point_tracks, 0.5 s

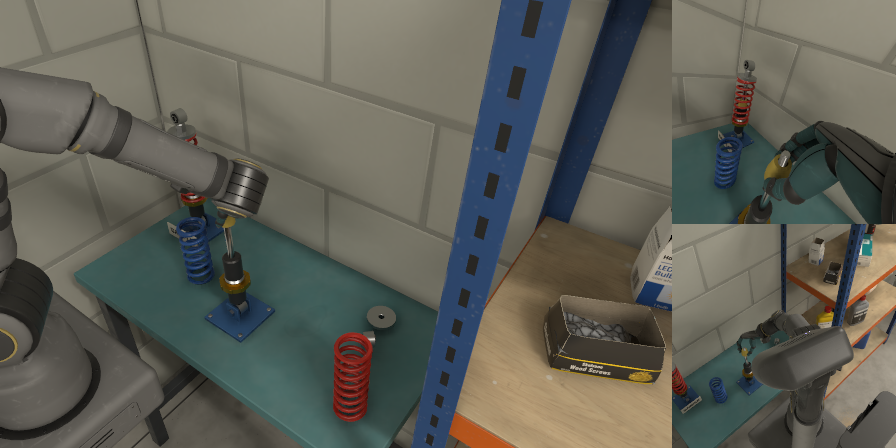R -189 -15 874, -43 57 70, 27 -65 71, 23, tips 13 21 104, 18 56 105, 3 58 105. Base. Camera 785, 1 -79 -62
0: (246.2, 169.1, 0.790)
1: (218.7, 222.6, 0.859)
2: (229.6, 206.4, 0.889)
3: (0.013, 0.021, 0.104)
4: (0.018, 0.056, 0.105)
5: (0.003, 0.058, 0.105)
base: (0.000, 0.000, 0.000)

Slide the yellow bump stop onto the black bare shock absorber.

0: (250.6, 207.1, 0.836)
1: (226.1, 252.3, 0.909)
2: (232.8, 241.4, 0.929)
3: (0.013, 0.027, 0.103)
4: (0.017, 0.052, 0.104)
5: (0.003, 0.056, 0.104)
